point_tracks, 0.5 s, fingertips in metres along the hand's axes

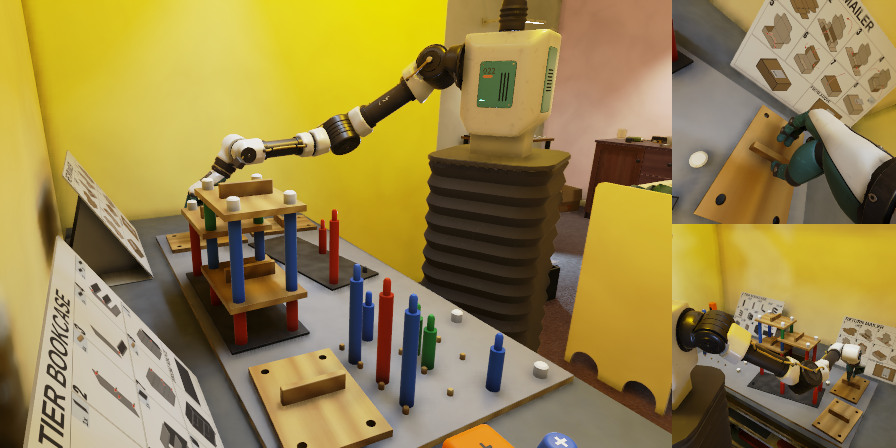R -372 -13 1289, 0 96 30, -90 13 -42, 30, tips 15 24 124, 23 69 125, 7 70 125, -10 40 66, -22 39 60. Base. Camera 450, 1 -96 -30
0: (201.0, 177.1, 1.254)
1: (213.6, 217.4, 1.300)
2: (195.6, 219.5, 1.279)
3 thumb: (0.015, 0.024, 0.124)
4 index: (0.023, 0.069, 0.125)
5 middle: (0.007, 0.070, 0.125)
6 ring: (-0.010, 0.040, 0.066)
7 little: (-0.022, 0.039, 0.060)
base: (0.000, 0.000, 0.000)

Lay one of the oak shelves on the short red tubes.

0: (200.4, 177.5, 1.259)
1: (212.4, 217.6, 1.306)
2: (194.5, 219.7, 1.284)
4 index: (0.024, 0.069, 0.125)
7 little: (-0.021, 0.039, 0.060)
